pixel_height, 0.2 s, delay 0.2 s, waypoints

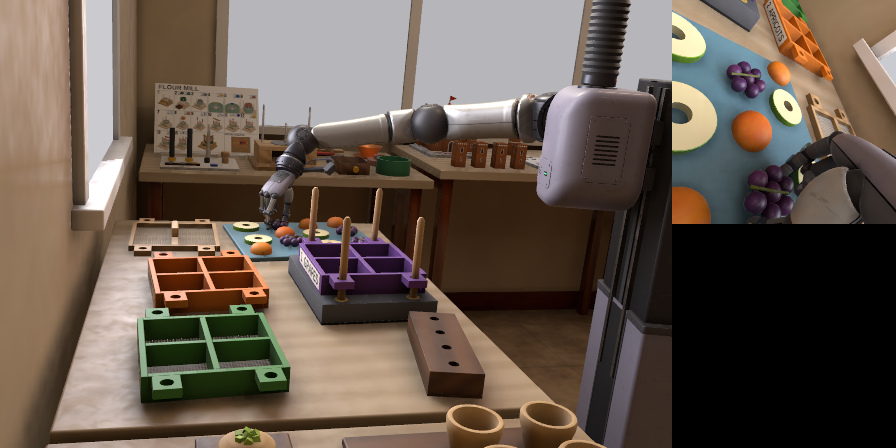R -103 397 1502, 0 100 0, -55 0 -84, 27, tips 13 12 104, 13 68 105, 5 36 60, -8 34 53. Base. Camera 420, 2 25 97, 100 -7 0

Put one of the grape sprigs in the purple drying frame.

R276215040500500500485t500505500i500496500m500501497r500500498 B500500500
